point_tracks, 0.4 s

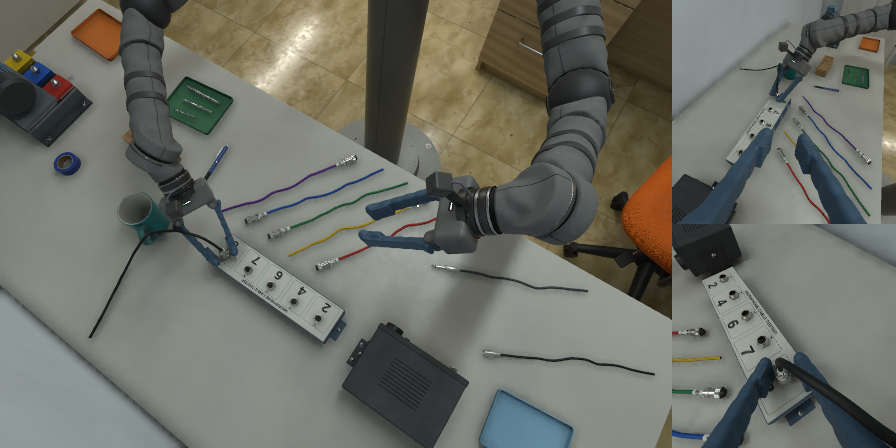R -243 63 877, 40 81 44, -86 49 -13, 27. L 60 1 639, -76 10 64, 26 -86 44, 30. Camera 897, -5 -34 -94
0: (191.4, 206.5, 0.824)
1: (231.8, 247.0, 0.880)
2: (212.4, 257.9, 0.874)
10: (444.5, 215.3, 0.562)
11: (376.7, 210.0, 0.651)
12: (369.6, 237.6, 0.628)

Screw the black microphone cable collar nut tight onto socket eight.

0: (211.8, 201.3, 0.827)
1: (230.2, 252.4, 0.877)
2: (215.3, 253.2, 0.878)
10: (444.6, 215.2, 0.562)
11: (376.7, 210.0, 0.651)
12: (369.6, 237.6, 0.628)
